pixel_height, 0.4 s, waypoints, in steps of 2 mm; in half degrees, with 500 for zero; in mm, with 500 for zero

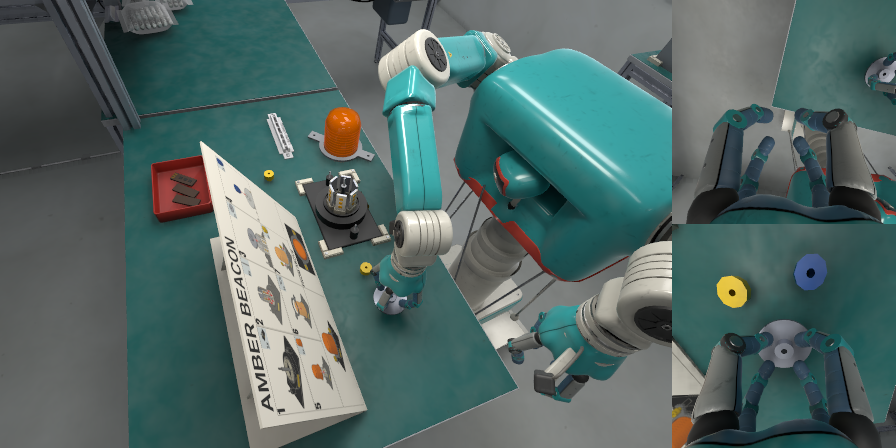R 157 624 290, 0 100 1, 77 0 -64, 36, tips 0 -25 124, 24 0 123, 0 24 123, -25 0 123. L 309 467 126, 1 100 0, -98 1 18, 36, tips 0 25 123, 25 0 123, 0 -25 123, -25 0 123. Camera 1398, 6 81 59, 100 -7 0

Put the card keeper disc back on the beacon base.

R390295382500500500499t500501500i500500501m500500500r500500500 L538360466500500500499i500500500m500500500r500500500
